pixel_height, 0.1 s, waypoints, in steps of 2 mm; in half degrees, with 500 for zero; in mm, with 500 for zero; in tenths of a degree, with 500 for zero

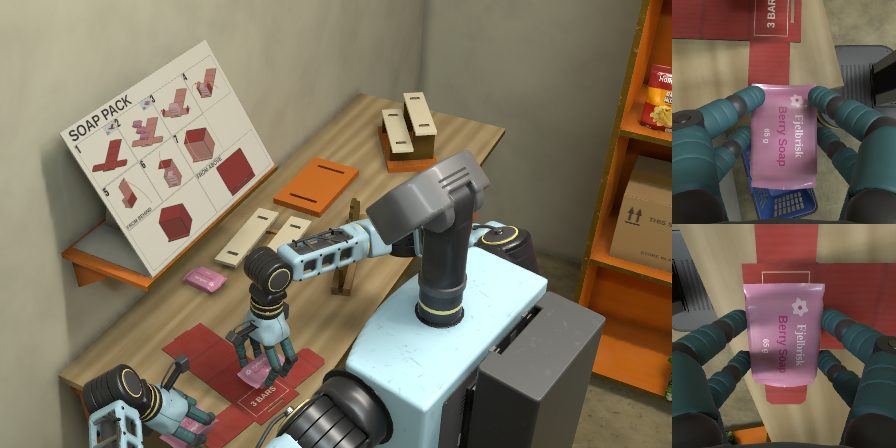R -143 1139 1060, -9 99 -10, -75 0 67, 50, tips 19 -33 131, 19 33 131, -19 33 131, -19 -33 131. L -251 1102 907, 38 81 45, 76 0 -65, 30, tips 19 25 130, 19 -21 129, -19 -33 131, -19 33 131. Base. Camera 2021, 0 60 80, 100 1 0

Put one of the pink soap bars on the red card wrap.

R261377426500498501485t500506499i500489498m500489498r500511498 L193418460500501500499t500500500i500501499m500511498r500489498 B500500500
